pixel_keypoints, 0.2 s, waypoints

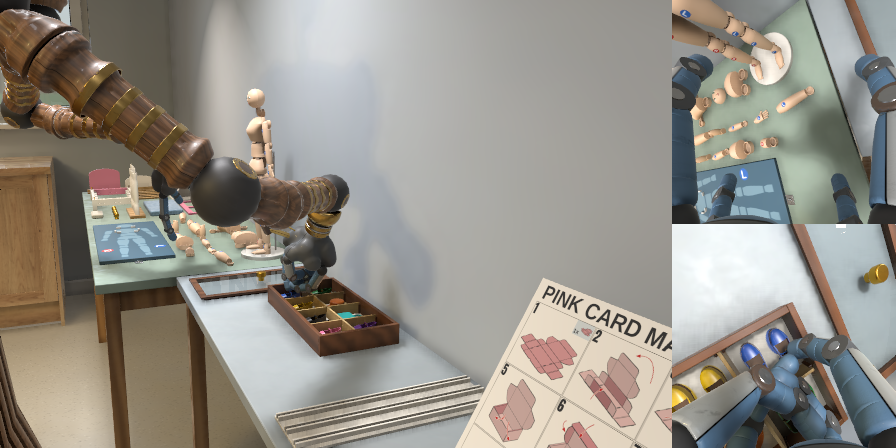R -99 159 1499, -31 80 51, 74 -14 66, 0, tips 0 36 114, 19 0 178, 0 -8 139, 9 -1 160. L -386 -46 1762, 38 66 64, 70 24 -67, 195, tips 0 110 179, 110 0 179, 0 -110 179, -110 0 179. Base. Camera 500, 0 -98 -21

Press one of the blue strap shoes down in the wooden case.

R472539501455598501461596501t500499508i500500500m500492489r511501488 L340429500385488500343462500 B500500500
